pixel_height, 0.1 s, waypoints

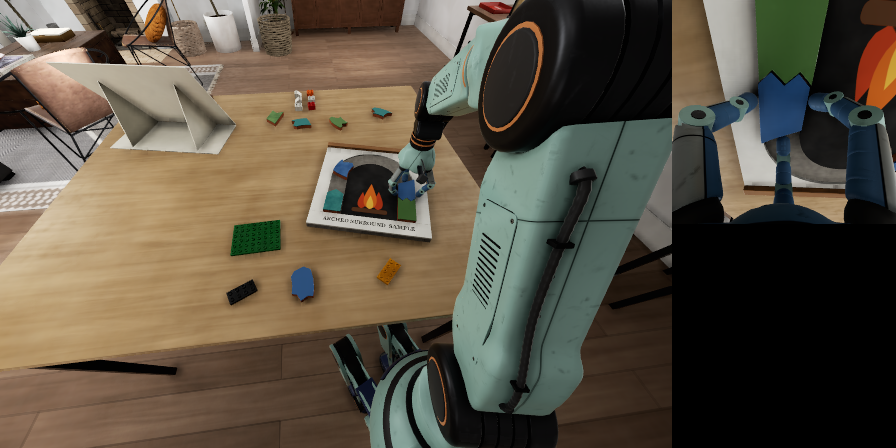R 212 486 484, 0 100 0, -82 0 57, 62, tips 0 -41 147, 34 19 146, -34 19 147. Base. Head -26 54. Camera 522, 0 81 58, 100 0 0

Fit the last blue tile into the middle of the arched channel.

R405181066500499500508t500497500i504503500m496503500 B500500500 E502500
